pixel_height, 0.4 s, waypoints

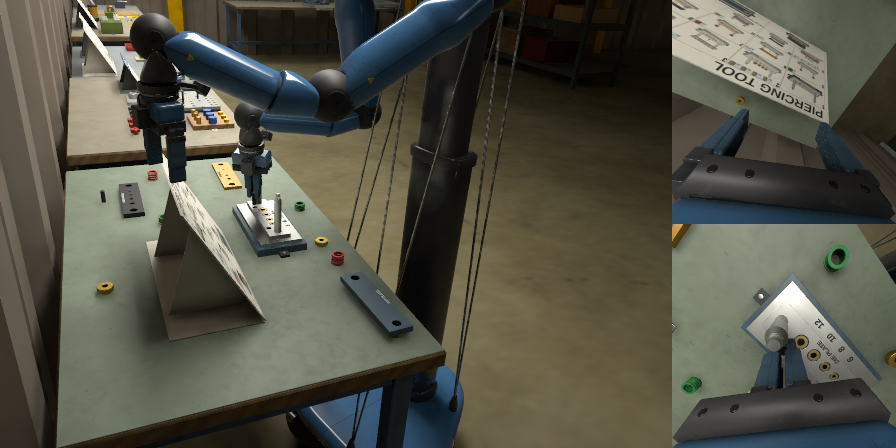R -193 602 1389, 2 99 14, 98 0 -18, 10. L -290 365 941, 0 100 0, 61 0 -79, 94. Base. Camera 691, 2 44 90, 100 -5 0

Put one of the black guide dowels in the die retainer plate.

R254192087500500500490 L165165326 B500500500
